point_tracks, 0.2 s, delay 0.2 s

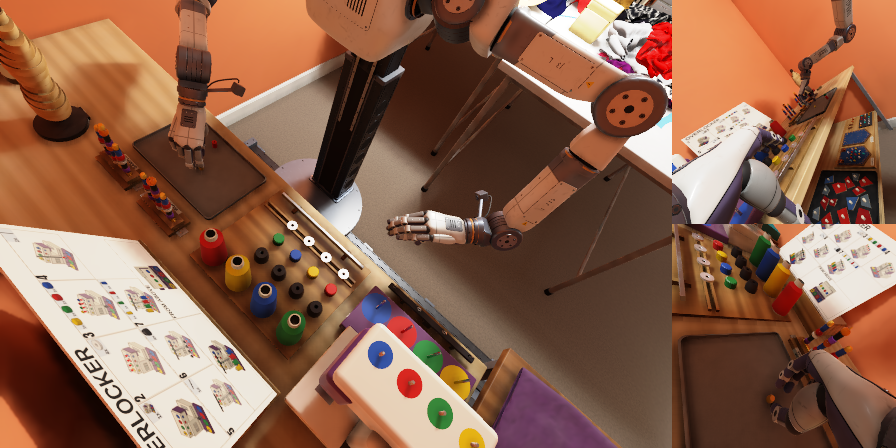R -352 -170 883, -22 48 85, -4 86 -50, 21, tips 15 28 124, 23 63 125, 6 65 125, -10 41 65, -21 39 58. L 176 23 861, -71 32 62, 70 41 59, 96, tips 15 12 123, 21 -106 124, 4 -106 125, -13 -107 122, -28 -104 102. Base. Camera 1550, 22 -48 -85
0: (192.5, 122.9, 0.782)
1: (200.3, 150.9, 0.894)
2: (196.6, 163.0, 0.873)
3: (0.015, 0.028, 0.124)
4: (0.023, 0.063, 0.125)
5: (0.006, 0.065, 0.125)
6: (-0.010, 0.041, 0.065)
7: (-0.021, 0.039, 0.058)
10: (448.9, 216.2, 0.787)
11: (417.7, 240.7, 0.896)
12: (391.1, 222.6, 0.827)
13: (0.015, 0.012, 0.123)
14: (0.021, -0.106, 0.124)
15: (0.004, -0.106, 0.125)
16: (-0.013, -0.107, 0.122)
17: (-0.028, -0.104, 0.102)
base: (0.000, 0.000, 0.000)

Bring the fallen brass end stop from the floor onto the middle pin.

0: (193.7, 131.0, 0.804)
1: (201.1, 157.8, 0.915)
2: (197.8, 168.6, 0.896)
3: (0.015, 0.031, 0.124)
5: (0.006, 0.064, 0.124)
10: (448.9, 216.3, 0.787)
11: (417.7, 240.8, 0.896)
12: (391.1, 222.7, 0.827)
